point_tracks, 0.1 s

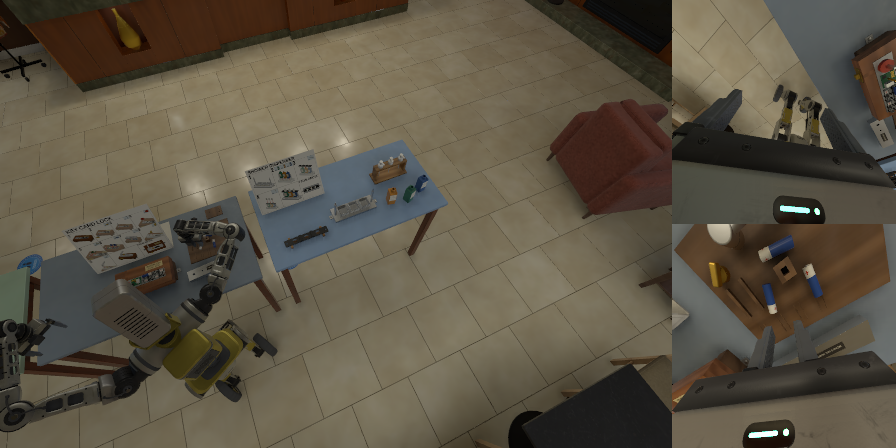R -773 115 1714, 1 49 87, 100 -5 2, 28. L -1158 469 1243, 0 48 87, 44 -79 43, 110. Base. Camera 1642, -1 -48 -87
0: (187.9, 233.8, 1.609)
1: (192.8, 243.8, 1.714)
2: (201.3, 243.3, 1.715)
10: (23.6, 333.5, 1.138)
11: (63.2, 323.6, 1.271)
12: (36.1, 354.0, 1.215)
base: (0.000, 0.000, 0.000)

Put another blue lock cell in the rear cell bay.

0: (198.0, 229.2, 1.635)
1: (202.2, 240.1, 1.737)
2: (210.7, 238.0, 1.743)
10: (23.6, 333.5, 1.138)
11: (63.2, 323.6, 1.272)
12: (36.2, 354.0, 1.215)
